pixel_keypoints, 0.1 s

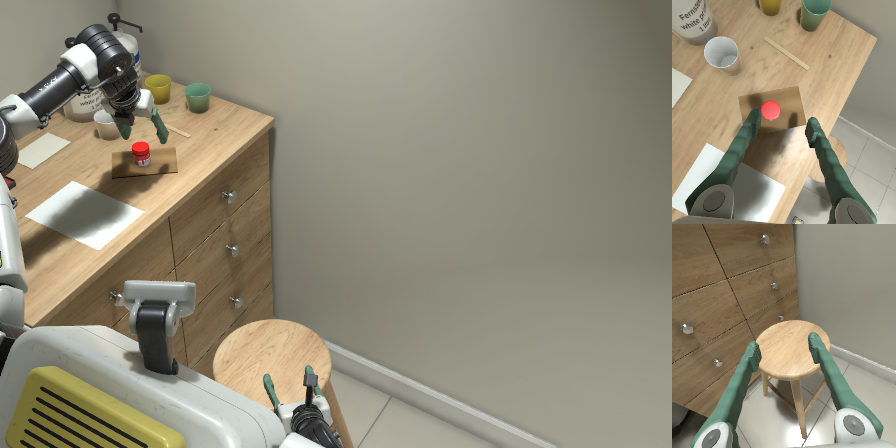R -101 333 1827, -27 -36 89, 96 -16 23, 75. L -429 -204 1905, 4 37 93, 99 12 -10, 71. Camera 2068, 3 -76 -65

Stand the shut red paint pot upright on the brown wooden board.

R465776500 L305321486340360488300354488
